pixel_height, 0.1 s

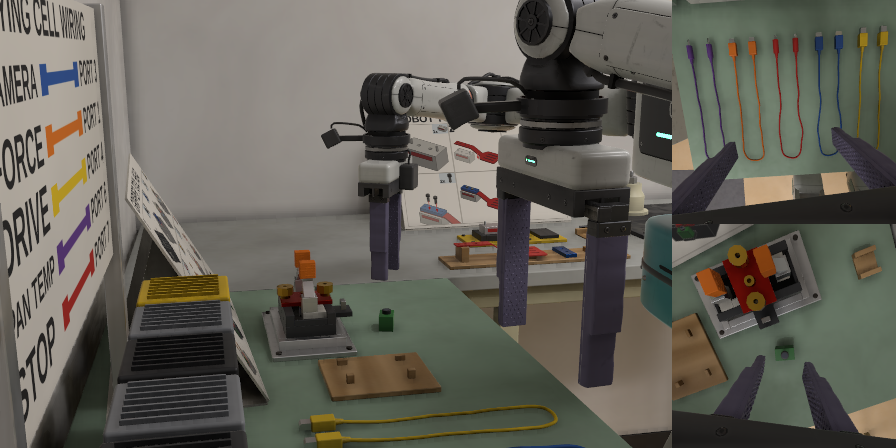R 70 321 1155, -1 100 0, 34 0 94, 52. L 176 239 627, 0 100 0, -24 0 97, 128. Base. Camera 420, 0 21 98, 100 2 0

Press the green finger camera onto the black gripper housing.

R386288064500478499500 L548337181500500500500 B500500500
